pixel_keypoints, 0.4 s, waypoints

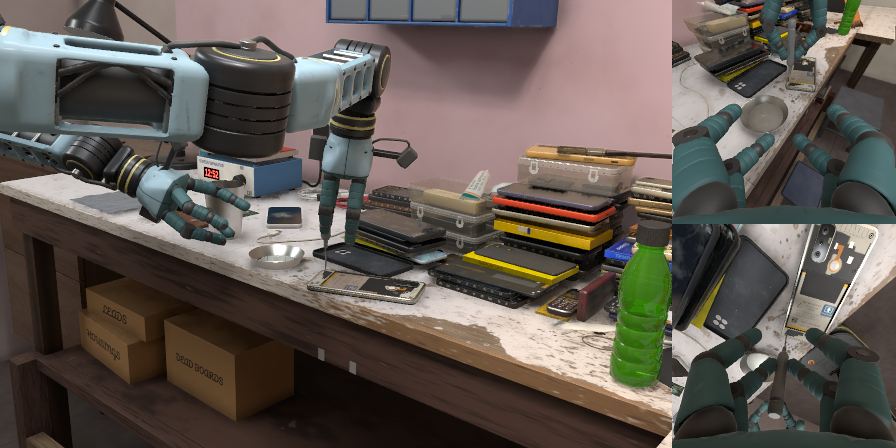R 4 2 1022, -12 92 37, -10 36 -93, 44, tips 19 -30 131, 19 30 131, -19 9 129, -19 -14 131. L -160 0 1065, 89 46 -3, -17 27 -95, 87, tips 19 52 131, 19 -51 131, -19 -18 131, -19 18 131. Camera 1070, 1 -96 -27

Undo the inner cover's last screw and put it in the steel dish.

R512373499504483501499510497i500500500m500485493r500518492 L318442500378512502400485498t500500500i500500500m500500499r500500499
